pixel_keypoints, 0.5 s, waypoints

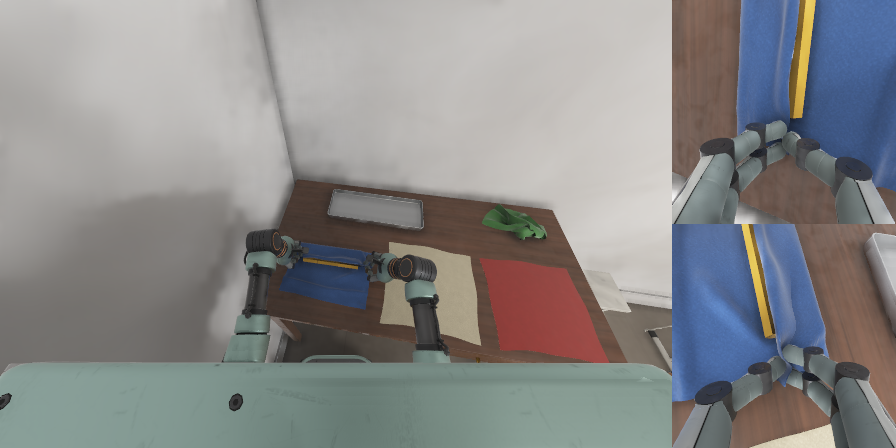R 113 147 778, -39 13 91, 32 -91 27, 0, tips 0 -7 144, 12 7 145, -12 6 145. L -140 113 804, 20 27 94, -10 96 -26, 0, tips 0 7 144, 12 -6 145, -12 -5 146. Base. Head 0 55. Camera 1558, 0 -57 -82

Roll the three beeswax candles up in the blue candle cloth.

R552564500530569497533553504t500488501i500511501m500512501 L446537500460553497461537503t500512501i500488501m500487501 B500500500 E500500
